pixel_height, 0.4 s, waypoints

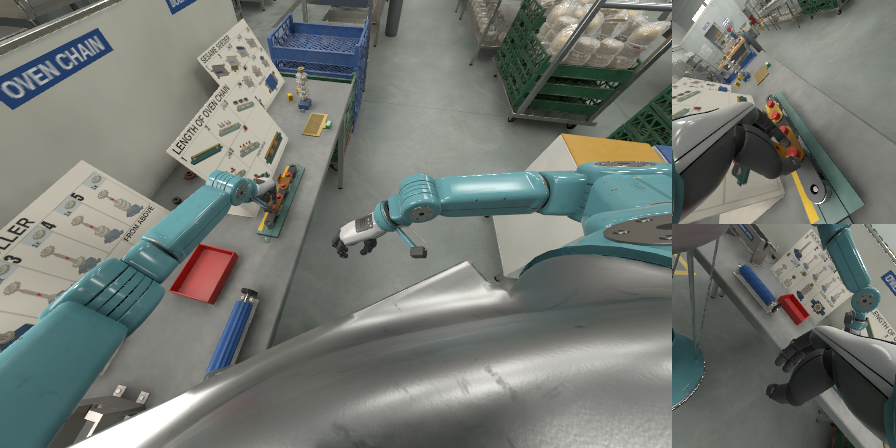R 46 516 241, 0 100 0, -100 0 1, 30, tips 15 24 124, 24 69 126, 6 69 125. L -207 580 435, 0 100 0, -20 0 -98, 10, tips 16 -29 125, 16 -64 126, 6 -44 65. Base. Camera 642, 0 85 53, 100 0 0

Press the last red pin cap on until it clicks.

R353250126500500500501t501501500i500500500m500500500 L268200092500496500506t500505500i499495499m500501509 B500500500
